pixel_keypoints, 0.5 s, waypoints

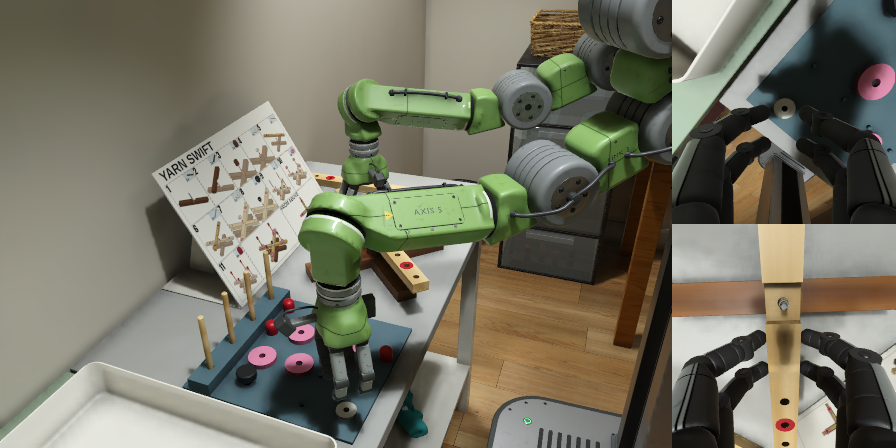R 64 -12 1280, 5 88 48, -94 20 -27, 31, tips 19 -24 146, 18 24 146, -18 23 146, -18 -24 147. L 12 223 874, 5 87 49, -31 -46 83, 27, tips 19 22 147, 18 -22 147, -18 -21 147, -18 21 147. Base. Camera 703, -5 -87 -49

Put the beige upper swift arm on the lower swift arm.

R526374521541446523516456516t500494501i500507500m500507500r500494500 L503630500503713498513742502t500500500i500500500m500500500r500500500 B500500500
